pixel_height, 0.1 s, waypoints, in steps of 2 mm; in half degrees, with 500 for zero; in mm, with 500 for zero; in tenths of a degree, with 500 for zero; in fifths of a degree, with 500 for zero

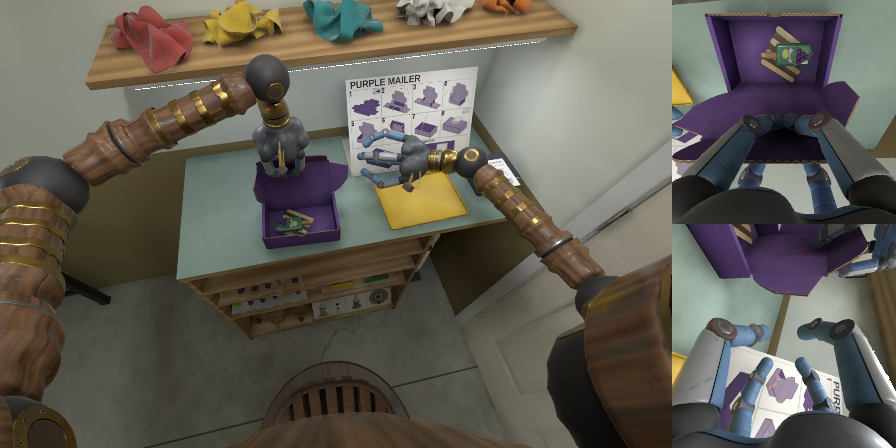R 93 643 643, -91 26 32, 8 -65 75, 58, tips 0 -39 179, 39 0 178, 0 39 179, -39 0 179. L -132 607 560, -1 99 10, -60 8 -80, 11, tips 0 11 178, 9 -2 179, -1 -19 178, -21 -1 178. Base. Head -7 57. Camera 1644, 0 84 54, 100 0 0

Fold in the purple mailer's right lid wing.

R355158501500500500501t500500499i499500500m500501499r501499500 L287168519500500501489t500499499i495499497m502503499r502500499 B500500500 E504500
